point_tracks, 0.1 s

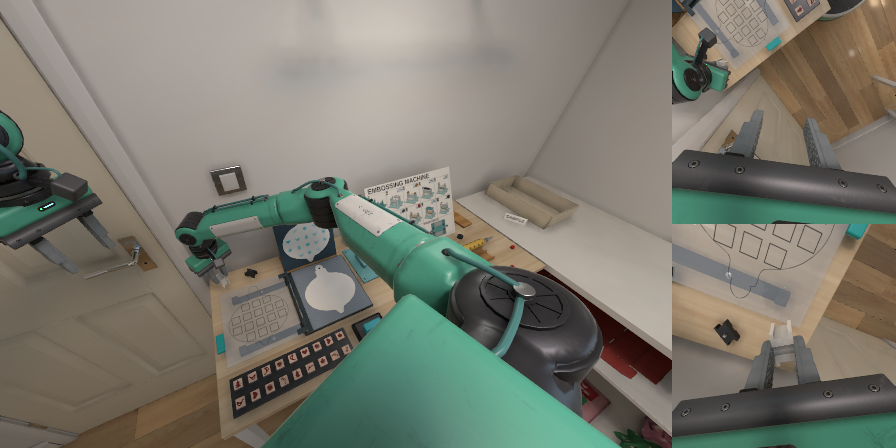R -375 169 764, -1 75 66, -55 55 -63, 23. L -422 50 404, 0 75 66, -35 62 -70, 47. Base. Camera 751, 0 -75 -66
0: (205.6, 250.2, 0.685)
1: (224.3, 270.8, 0.778)
2: (213.0, 279.9, 0.751)
10: (27.0, 193.7, 0.325)
11: (64.7, 267.0, 0.381)
12: (107.5, 239.1, 0.428)
base: (0.000, 0.000, 0.000)

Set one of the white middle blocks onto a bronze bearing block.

0: (202.8, 256.5, 0.652)
1: (220.0, 279.9, 0.737)
2: (213.8, 284.0, 0.726)
10: (26.8, 194.0, 0.325)
11: (64.5, 267.2, 0.381)
12: (107.3, 239.3, 0.428)
